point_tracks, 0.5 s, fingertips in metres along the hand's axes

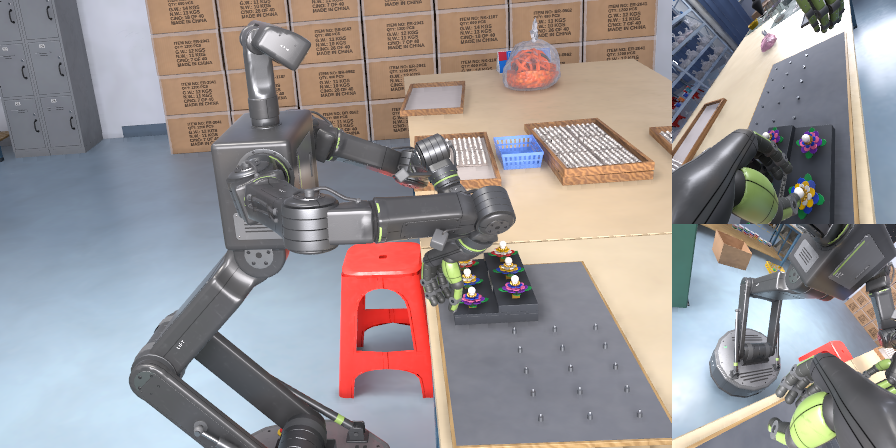R 195 139 1442, 8 93 35, -59 -24 77, 24, tips 15 27 124, 21 66 125, 4 67 125, -13 67 122, -27 69 109. L 271 53 1750, 8 93 37, -54 -27 80, 24, tips 15 -27 124, 21 -67 125, 4 -66 125, -12 -67 122, -28 -69 109. Base. Camera 815, -9 -93 -35
0: (441.0, 238.7, 1.401)
1: (452.0, 304.5, 1.425)
2: (434.8, 296.8, 1.459)
3 thumb: (0.015, 0.027, 0.124)
4 index: (0.021, 0.066, 0.125)
5 middle: (0.004, 0.067, 0.125)
6 ring: (-0.013, 0.067, 0.122)
7 little: (-0.027, 0.069, 0.109)
10: (458.3, 195.6, 1.705)
11: (452.9, 244.3, 1.767)
12: (466.3, 250.3, 1.732)
13 thumb: (0.015, -0.027, 0.124)
14 index: (0.021, -0.067, 0.125)
15 middle: (0.004, -0.066, 0.125)
16 ring: (-0.012, -0.067, 0.122)
17 little: (-0.028, -0.069, 0.109)
base: (0.000, 0.000, 0.000)

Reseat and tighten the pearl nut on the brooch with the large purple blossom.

0: (440.9, 238.7, 1.401)
1: (452.0, 304.5, 1.425)
2: (434.9, 296.9, 1.459)
4 index: (0.022, 0.067, 0.125)
5 middle: (0.004, 0.066, 0.125)
6 ring: (-0.013, 0.066, 0.122)
10: (468.7, 218.6, 1.633)
11: (464.2, 268.3, 1.695)
12: (475.9, 275.8, 1.657)
13 thumb: (0.015, -0.028, 0.124)
14 index: (0.021, -0.066, 0.126)
15 middle: (0.004, -0.067, 0.125)
